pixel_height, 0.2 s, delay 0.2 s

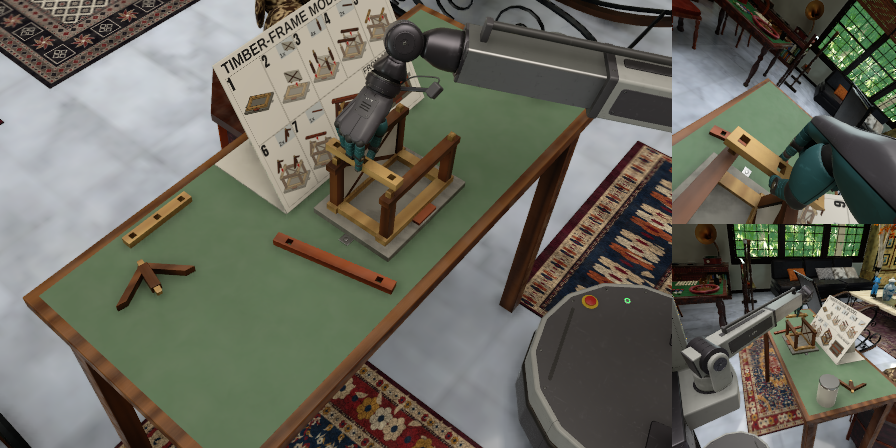R 55 996 956, -2 100 -2, -65 -2 -76, 4, tips 15 29 122, 16 63 122, 7 33 70, -8 28 65, -17 31 57. Base. Camera 1188, 0 78 63, 100 0 0

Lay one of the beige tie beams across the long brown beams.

R363164186508502505496t501512497i501490498m500500501r500500499l501500501
